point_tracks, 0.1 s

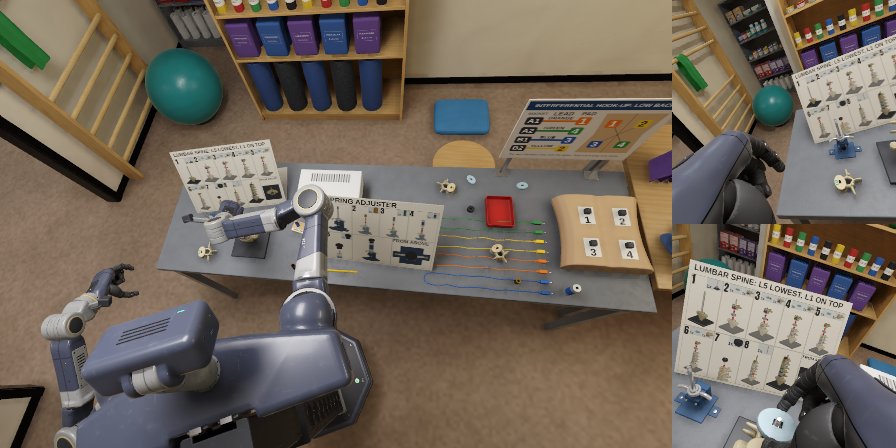R -393 -20 1216, -24 34 91, 14 -92 38, 17, tips 16 22 124, 15 64 126, 7 44 67, -10 42 60, -21 40 54. L -649 180 1074, 32 14 94, 33 91 -25, 45, tips 15 -5 124, 15 -87 126, 6 -43 74, -10 -41 66, -21 -39 60. Base. Camera 1305, -14 -39 -91
0: (224.2, 204.7, 1.107)
1: (224.7, 222.2, 1.209)
2: (227.4, 212.9, 1.223)
3: (0.016, 0.022, 0.124)
4: (0.015, 0.064, 0.126)
5: (0.007, 0.044, 0.067)
6: (-0.010, 0.042, 0.060)
7: (-0.021, 0.040, 0.054)
10: (94.1, 280.1, 0.962)
11: (133.0, 289.3, 1.066)
12: (129.4, 269.9, 1.082)
13: (0.015, -0.005, 0.124)
14: (0.015, -0.087, 0.126)
15: (0.006, -0.043, 0.074)
16: (-0.010, -0.041, 0.066)
17: (-0.021, -0.039, 0.060)
base: (0.000, 0.000, 0.000)

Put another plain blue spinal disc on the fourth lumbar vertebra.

0: (226.7, 207.2, 1.125)
1: (227.5, 222.3, 1.230)
2: (229.1, 216.8, 1.239)
3: (0.017, 0.027, 0.124)
4: (0.015, 0.059, 0.125)
5: (0.007, 0.044, 0.068)
6: (-0.010, 0.042, 0.061)
10: (94.1, 279.9, 0.962)
11: (133.0, 289.2, 1.066)
12: (129.4, 269.8, 1.083)
16: (-0.010, -0.041, 0.065)
